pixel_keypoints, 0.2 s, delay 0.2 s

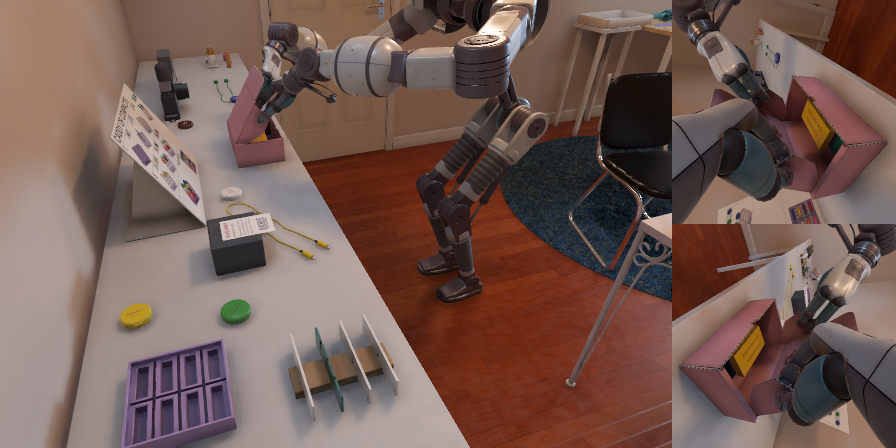R -288 -432 1498, -69 69 21, 29 53 -79, 0, tips 22 51 151, 29 69 153, 6 68 152. L -225 -324 1337, -69 70 20, 31 53 -79, 0, tips 22 -51 151, 30 -69 153, 6 -68 152. Base. Camera 1448, -2 -83 -56

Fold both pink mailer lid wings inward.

R450298530420323516421327517t502520492i500486495m500498499 L464323534433357519432354519t503479491i499516493m500502499 B500500500
